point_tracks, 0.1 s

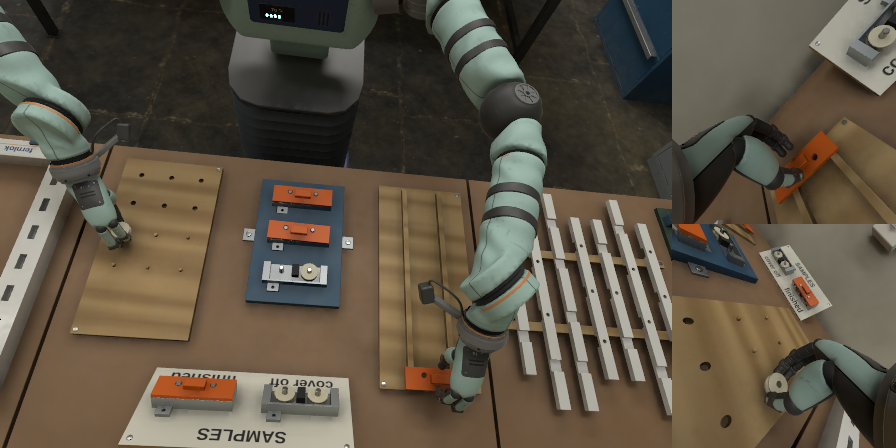R -369 9 676, -11 43 89, 35 86 -38, 23, tips 13 21 104, 20 56 106, 5 57 105. L 166 238 606, -11 43 90, 4 -90 43, 25, tips 12 -21 105, 20 -58 105, 5 -59 105. Camera 677, 11 -43 -90
0: (87.6, 193.2, 0.568)
1: (117.7, 217.5, 0.684)
2: (121.3, 239.3, 0.668)
3: (0.013, 0.021, 0.104)
4: (0.020, 0.056, 0.106)
5: (0.005, 0.057, 0.105)
10: (476.9, 370.3, 0.498)
11: (441.9, 362.0, 0.616)
12: (444.1, 393.5, 0.596)
13: (0.012, -0.021, 0.105)
14: (0.020, -0.058, 0.105)
15: (0.005, -0.059, 0.105)

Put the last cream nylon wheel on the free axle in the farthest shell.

0: (91.7, 188.5, 0.550)
1: (122.5, 218.1, 0.663)
2: (125.0, 232.8, 0.652)
3: (0.014, 0.032, 0.102)
4: (0.019, 0.050, 0.104)
5: (0.005, 0.052, 0.104)
10: (477.2, 370.0, 0.498)
11: (442.1, 361.8, 0.616)
12: (444.3, 393.4, 0.596)
15: (0.005, -0.058, 0.106)
